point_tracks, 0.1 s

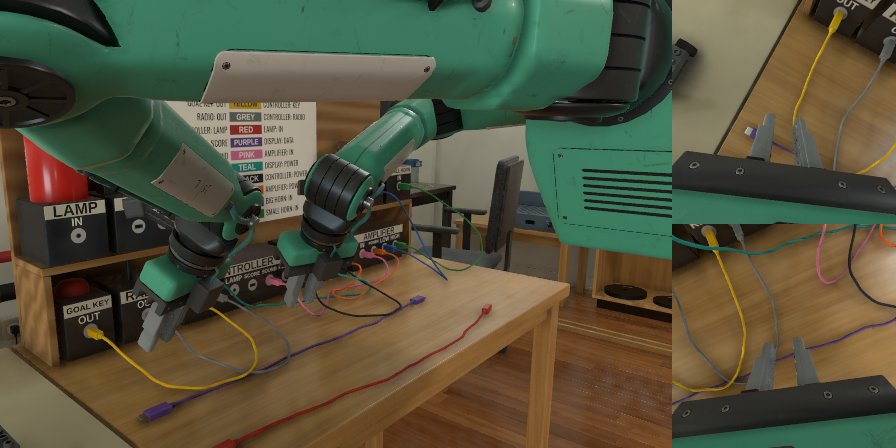R -56 111 846, -28 77 57, 83 -11 55, 22. L -225 140 691, -46 81 37, 41 -17 90, 22. Base. Camera 359, 0 -98 -19
0: (319.9, 236.4, 0.778)
1: (287.4, 297.3, 0.835)
2: (310.5, 292.5, 0.858)
10: (191.5, 259.9, 0.647)
11: (167.8, 328.4, 0.709)
12: (144.7, 340.0, 0.672)
base: (0.000, 0.000, 0.000)

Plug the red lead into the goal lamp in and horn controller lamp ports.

0: (348.5, 234.8, 0.792)
1: (319.3, 293.2, 0.857)
2: (343.2, 289.7, 0.874)
10: (207.4, 261.3, 0.640)
11: (175.1, 332.9, 0.695)
12: (156.8, 345.9, 0.655)
